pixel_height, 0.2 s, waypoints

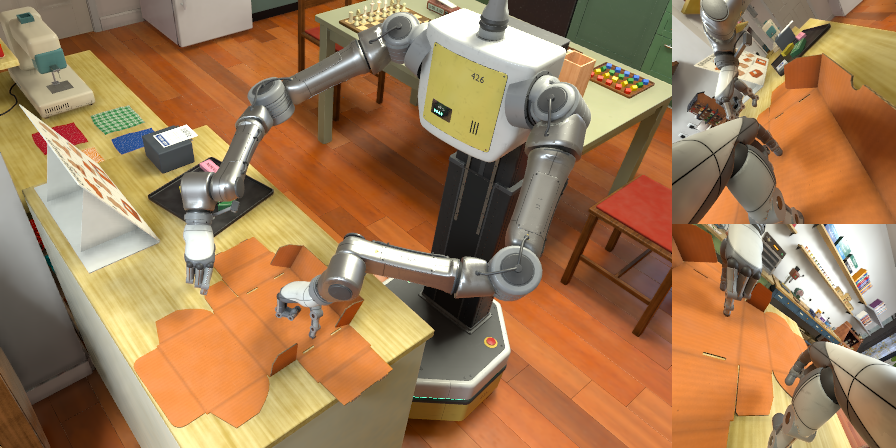R -278 1063 949, -11 98 -16, 17 -14 -98, 27, tips 15 21 122, 17 80 124, 7 47 80, -11 44 71. L -51 1080 856, -9 99 -12, 84 1 -55, 55, tips 11 -2 133, 14 -99 135, 7 -47 79, -11 -44 70. Camera 1096, 3 67 74, 100 -4 0

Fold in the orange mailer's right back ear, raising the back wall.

R203288019500500500499t500500500i500500500m500500500r500500500 L297326000500500498498t500498500i502501501m500500500r500500500
